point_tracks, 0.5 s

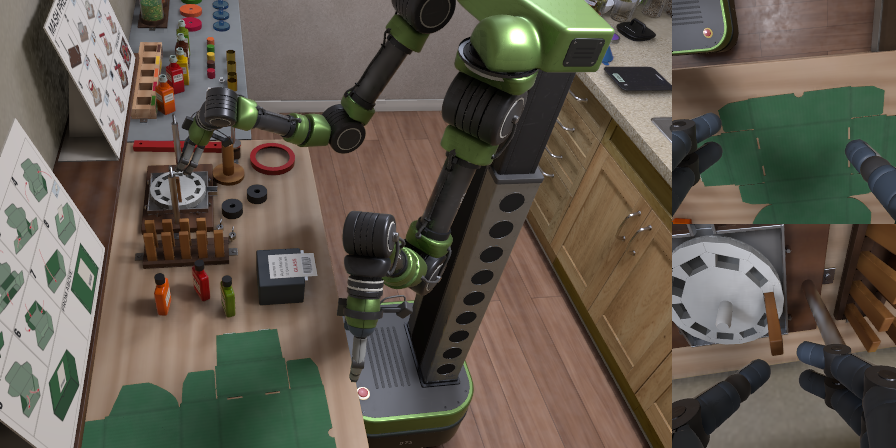R -397 -154 1542, -51 73 46, 20 62 -76, 19, tips 0 -19 145, 12 18 147, -12 18 147. L 34 226 1080, -9 71 69, -2 70 -72, 90, tips 0 54 145, 12 -53 147, -12 -53 147. Base. Camera 1170, 9 -71 -69
0: (201.0, 126.8, 1.487)
1: (181.9, 159.7, 1.557)
2: (182.0, 167.9, 1.527)
3: (0.000, -0.019, 0.145)
4: (0.012, 0.018, 0.147)
5: (-0.012, 0.018, 0.147)
10: (361.7, 306.5, 0.996)
11: (353.8, 373.8, 1.040)
12: (353.6, 322.4, 1.119)
13: (0.000, 0.054, 0.145)
14: (0.012, -0.053, 0.147)
15: (-0.012, -0.053, 0.147)
base: (0.000, 0.000, 0.000)

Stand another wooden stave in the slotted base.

0: (199.4, 155.1, 1.406)
1: (189.8, 188.6, 1.492)
2: (189.8, 198.6, 1.463)
10: (361.8, 306.5, 0.996)
11: (353.8, 373.9, 1.040)
12: (353.7, 322.5, 1.119)
13: (0.000, 0.055, 0.145)
14: (0.012, -0.053, 0.146)
15: (-0.012, -0.053, 0.146)
